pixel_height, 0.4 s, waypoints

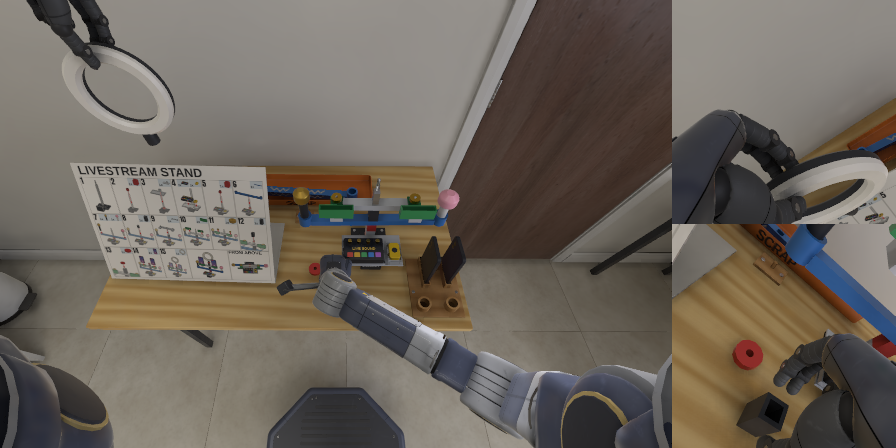R -17 744 327, 0 100 0, 0 0 100, 46, tips 15 16 125, 24 77 126, 6 77 125, -10 40 66, -22 39 59. L -362 226 471, 0 100 0, 1 0 -100, 16, tips 16 -30 125, 25 -61 126, 6 -61 125, -10 -43 56, -22 -42 51. Base. Head 0 55. Camera 803, 0 82 57, 100 0 0

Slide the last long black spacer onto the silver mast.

R328284040501502500486t500507500i500492500m500492500r500500500l500500500 L095051578500500500485t504471489i496518493m499510496r500501500l501500500 B500500500
